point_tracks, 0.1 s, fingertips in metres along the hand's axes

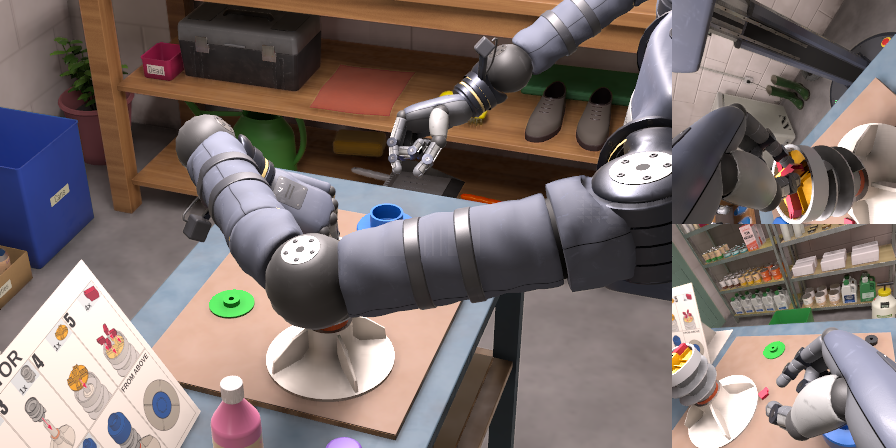R 108 -85 1667, -28 90 -32, -93 -17 32, 7, tips 15 31 124, 15 63 125, 7 43 74, -10 40 66, -21 39 60. L -25 38 1466, 20 54 82, -93 -15 33, 0, tips 15 -36 124, 16 -55 125, 7 -45 63, -10 -42 56, -22 -42 51. Base. Camera 1040, -4 -84 -54
0: (428.0, 95.9, 1.705)
1: (416.4, 167.4, 1.662)
2: (398.9, 164.5, 1.671)
3 thumb: (0.015, 0.031, 0.124)
4 index: (0.015, 0.063, 0.125)
5 middle: (0.007, 0.043, 0.074)
6 ring: (-0.010, 0.040, 0.066)
7 little: (-0.021, 0.039, 0.060)
10: (295.3, 201.4, 1.368)
11: (309.1, 250.9, 1.470)
12: (323.2, 253.4, 1.463)
13 thumb: (0.015, -0.036, 0.124)
14 index: (0.016, -0.055, 0.125)
15 middle: (0.007, -0.045, 0.063)
16 ring: (-0.010, -0.042, 0.056)
17 little: (-0.022, -0.042, 0.051)
base: (0.000, 0.000, 0.000)

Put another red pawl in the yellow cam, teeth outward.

0: (428.0, 95.9, 1.706)
1: (416.6, 167.3, 1.662)
2: (398.8, 164.4, 1.671)
4 index: (0.015, 0.062, 0.125)
7 little: (-0.021, 0.039, 0.059)
10: (295.7, 204.9, 1.371)
11: (309.3, 253.9, 1.473)
12: (323.4, 256.4, 1.466)
13 thumb: (0.017, -0.047, 0.121)
14 index: (0.018, -0.044, 0.121)
17 little: (-0.021, -0.042, 0.051)
